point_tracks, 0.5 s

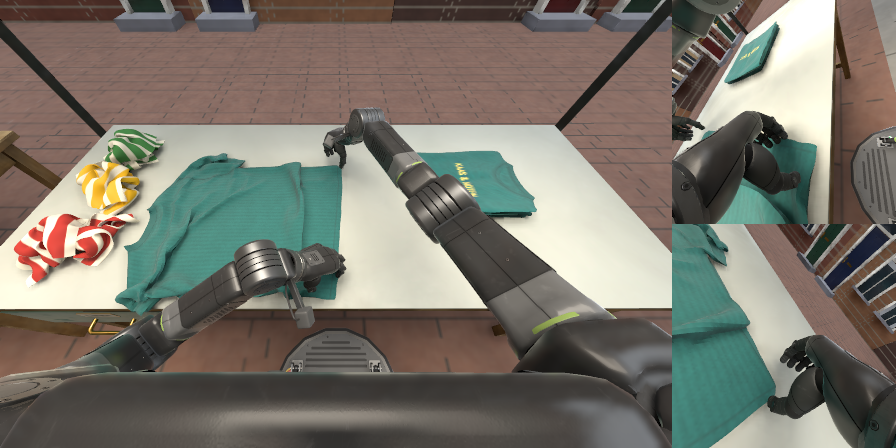R -3 -224 769, -4 51 86, -58 -72 39, 55, tips 15 12 124, 21 82 125, 4 82 125, -13 82 121, -27 84 109. L -26 137 549, 0 55 83, -82 48 -32, 55, tips 15 -12 124, 21 -81 125, 4 -82 126, -13 -82 122, -27 -84 109. Base. Head 0 54. Camera 1368, 0 -55 -83
0: (335.7, 127.2, 0.665)
1: (340.6, 164.5, 0.754)
2: (328.1, 151.3, 0.783)
3: (0.015, 0.012, 0.124)
4: (0.021, 0.082, 0.125)
5: (0.004, 0.082, 0.125)
6: (-0.013, 0.082, 0.121)
7: (-0.027, 0.084, 0.109)
10: (321.7, 258.4, 0.449)
11: (311.3, 287.8, 0.537)
12: (336.7, 270.7, 0.560)
13: (0.015, -0.012, 0.124)
14: (0.021, -0.081, 0.125)
15: (0.004, -0.082, 0.126)
16: (-0.013, -0.082, 0.122)
17: (-0.027, -0.084, 0.109)
base: (0.000, 0.000, 0.000)
head: (0.001, 0.942)

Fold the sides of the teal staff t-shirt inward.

0: (335.5, 127.3, 0.666)
1: (340.4, 164.6, 0.754)
2: (327.9, 151.4, 0.784)
5: (0.004, 0.081, 0.125)
10: (321.8, 258.6, 0.448)
11: (311.4, 288.0, 0.537)
12: (336.8, 270.8, 0.560)
14: (0.021, -0.082, 0.125)
head: (-0.001, 0.941)
